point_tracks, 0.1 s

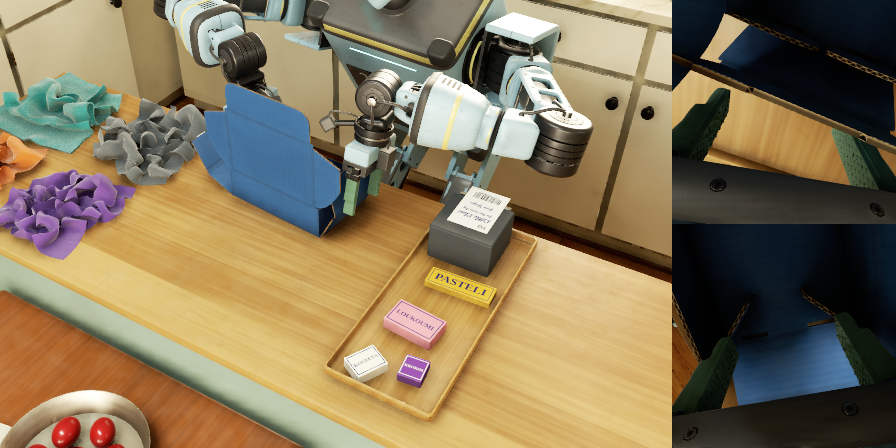R -152 -146 1575, 11 81 57, -59 52 -62, 80. L 48 -48 1450, -13 84 52, 49 -40 77, 84. Base. Camera 987, -1 -76 -65
0: (249.3, 96.5, 1.506)
1: (275.3, 139.3, 1.606)
2: (243.0, 162.0, 1.544)
10: (370.7, 138.8, 1.387)
11: (373.7, 186.8, 1.490)
12: (347.4, 208.0, 1.410)
base: (0.000, 0.000, 0.000)

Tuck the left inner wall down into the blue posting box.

0: (250.6, 105.3, 1.518)
1: (275.7, 147.2, 1.619)
2: (243.2, 170.0, 1.557)
10: (368.9, 138.0, 1.388)
11: (371.8, 186.2, 1.490)
12: (345.5, 207.2, 1.410)
